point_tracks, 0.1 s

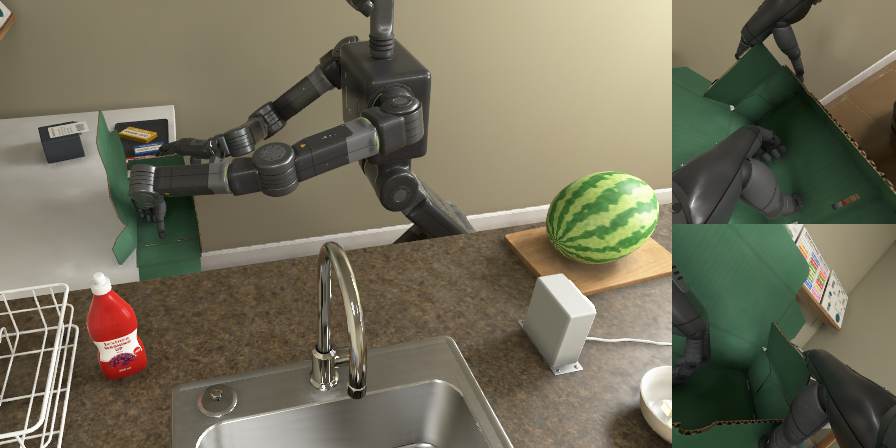R -448 -146 1588, -52 62 58, -83 -54 -16, 96, tips 15 -10 123, 21 106 124, 4 106 125, -13 107 121, -28 104 102. L -462 4 1485, -3 81 59, 34 56 -76, 59, tips 15 -9 124, 21 -85 126, 5 -83 125, -12 -85 121, -27 -87 109. Base. Camera 1740, 2 -81 -59
0: (191.5, 140.9, 1.518)
1: (193.4, 182.5, 1.597)
2: (157.4, 159.7, 1.578)
3: (0.015, -0.010, 0.123)
4: (0.021, 0.106, 0.124)
5: (0.004, 0.106, 0.125)
6: (-0.013, 0.107, 0.121)
7: (-0.028, 0.104, 0.102)
10: (151.9, 185.7, 1.415)
11: (160.8, 233.1, 1.455)
12: (157.6, 216.1, 1.515)
13: (0.015, -0.009, 0.124)
14: (0.021, -0.085, 0.126)
15: (0.005, -0.083, 0.125)
16: (-0.012, -0.085, 0.121)
17: (-0.027, -0.087, 0.109)
base: (0.000, 0.000, 0.000)

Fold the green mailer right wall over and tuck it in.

0: (191.0, 141.3, 1.518)
1: (193.0, 182.8, 1.598)
2: (157.0, 160.0, 1.579)
3: (0.017, -0.008, 0.123)
7: (-0.028, 0.104, 0.103)
10: (153.3, 190.6, 1.422)
11: (162.3, 236.2, 1.467)
12: (159.8, 222.7, 1.516)
13: (0.014, -0.013, 0.125)
14: (0.022, -0.083, 0.125)
15: (0.003, -0.085, 0.126)
